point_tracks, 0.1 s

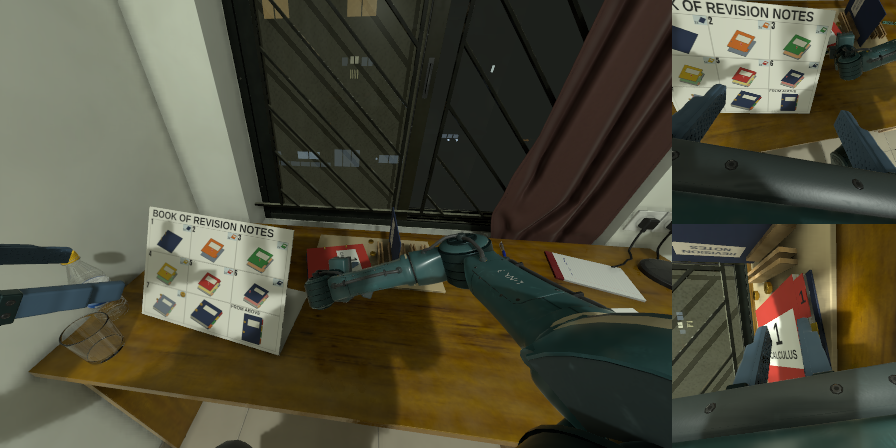R 58 142 686, 44 -4 90, 8 100 1, 27. L -303 57 265, 31 13 94, 90 28 -34, 110. Base. Camera 1306, 0 -84 -55
0: (336.7, 279.9, 0.578)
1: (353.2, 261.6, 0.686)
2: (354.5, 277.0, 0.686)
10: (-166.6, 282.8, 0.152)
11: (109.1, 292.2, 0.243)
12: (52.8, 252.9, 0.287)
base: (0.000, 0.000, 0.000)

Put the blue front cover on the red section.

0: (339.6, 275.5, 0.557)
1: (354.7, 260.2, 0.668)
2: (357.3, 276.3, 0.663)
10: (-167.1, 282.9, 0.152)
11: (109.0, 292.2, 0.243)
12: (52.6, 253.0, 0.287)
